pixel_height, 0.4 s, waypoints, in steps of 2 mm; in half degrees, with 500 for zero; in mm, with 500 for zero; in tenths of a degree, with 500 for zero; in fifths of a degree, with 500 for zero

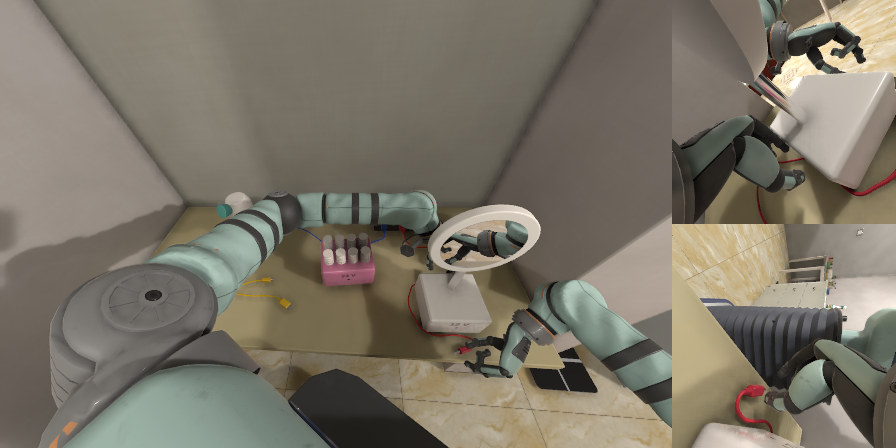R 250 553 119, -61 75 26, -40 -1 -92, 14, tips 13 21 105, 13 58 106, 5 37 62. L 235 517 305, 0 100 0, -95 0 33, 18, tips 13 -18 104, 13 -61 105, 6 -37 62. Base. Head 35 42. Camera 1384, -5 73 68, 100 6 0

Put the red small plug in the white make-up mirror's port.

R468351414500473500501t500500500i500500500m500500500 L440269433500501500501t500500500i500500499m500500500 B500500500 E500500
